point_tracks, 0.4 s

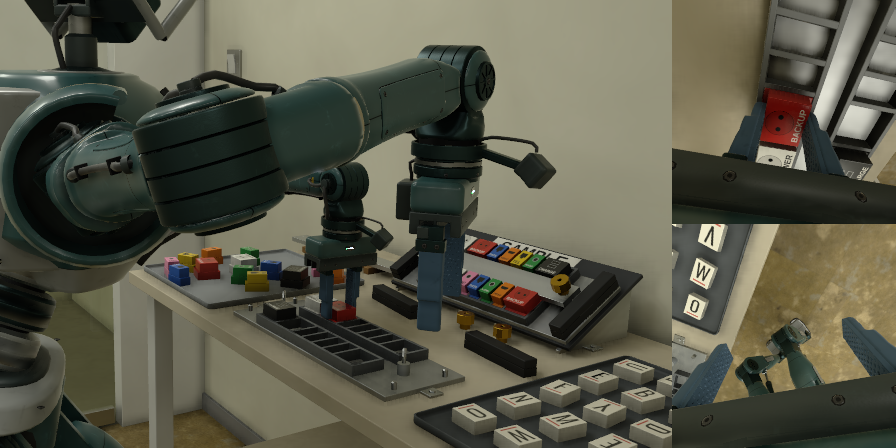R 101 72 796, -3 98 20, -29 18 -94, 110. L 4 138 1349, -4 98 21, -83 8 -54, 36. Base. Camera 435, 3 -98 -19
0: (446.4, 174.5, 0.773)
1: (450.9, 281.6, 0.857)
2: (427.3, 317.6, 0.735)
10: (341.1, 235.7, 1.324)
11: (323.2, 309.7, 1.334)
12: (351.8, 305.1, 1.364)
base: (0.000, 0.000, 0.000)

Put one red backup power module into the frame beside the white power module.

0: (446.6, 174.6, 0.773)
1: (451.0, 281.6, 0.857)
2: (427.4, 317.7, 0.735)
10: (340.8, 236.4, 1.323)
11: (320.0, 310.9, 1.330)
12: (354.2, 305.4, 1.366)
